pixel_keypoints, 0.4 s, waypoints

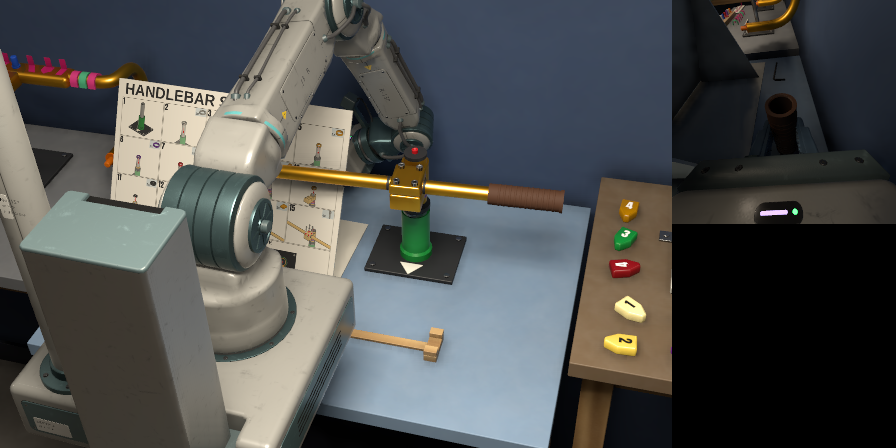R -46 -103 1761, -79 26 56, 31 -61 73, 30. Base. Camera 1860, -6 -78 -63

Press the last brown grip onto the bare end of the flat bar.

R527371493472406499476397487 B500500500
